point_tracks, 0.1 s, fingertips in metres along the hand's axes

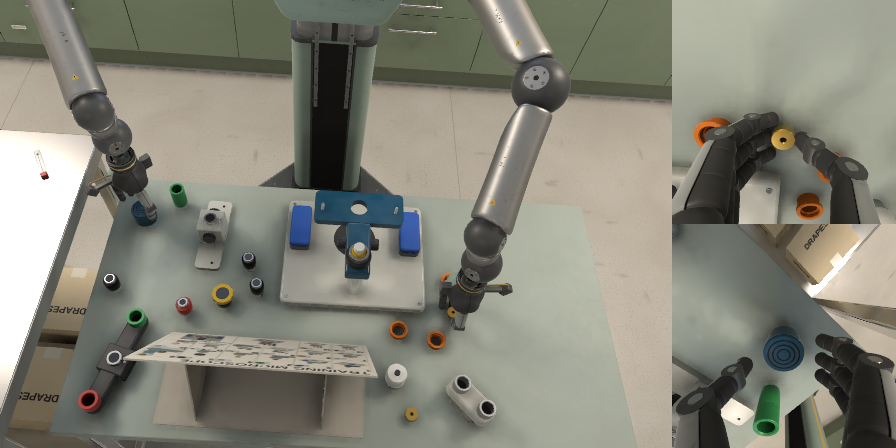R -463 -51 1337, -5 54 84, -68 -63 37, 71, tips 0 -46 144, 23 44 146, 0 44 146, -23 44 146. L 264 198 1271, -6 54 84, -5 84 -54, 23, tips 0 20 144, 23 -15 146, 0 -20 147, -23 -16 146. Base. Camera 1182, 5 -54 -84
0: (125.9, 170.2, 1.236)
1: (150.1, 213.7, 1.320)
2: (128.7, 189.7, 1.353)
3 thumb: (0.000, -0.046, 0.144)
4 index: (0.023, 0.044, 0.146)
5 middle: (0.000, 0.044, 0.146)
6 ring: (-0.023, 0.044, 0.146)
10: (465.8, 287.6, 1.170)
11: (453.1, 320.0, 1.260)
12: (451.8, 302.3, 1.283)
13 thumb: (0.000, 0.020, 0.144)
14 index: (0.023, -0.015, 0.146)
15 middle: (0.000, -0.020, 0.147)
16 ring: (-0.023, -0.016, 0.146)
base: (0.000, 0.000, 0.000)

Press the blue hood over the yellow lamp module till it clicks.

0: (127.9, 175.5, 1.251)
1: (151.9, 218.1, 1.335)
2: (130.7, 194.3, 1.368)
10: (465.7, 287.8, 1.170)
11: (452.7, 317.1, 1.264)
12: (451.9, 305.4, 1.279)
13 thumb: (0.000, 0.017, 0.143)
15 middle: (0.000, -0.014, 0.145)
